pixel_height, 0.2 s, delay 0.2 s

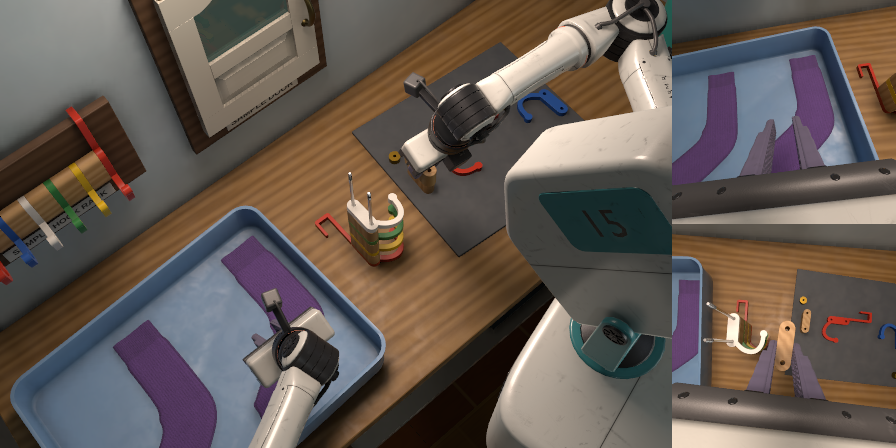R 64 1088 692, -18 94 28, 84 0 55, 23. L -201 1184 438, -36 82 44, 78 0 63, 27. Base. Camera 1331, -7 88 47, 100 8 0

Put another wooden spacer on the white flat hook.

R408152299500490500477 L267333146 B500500500
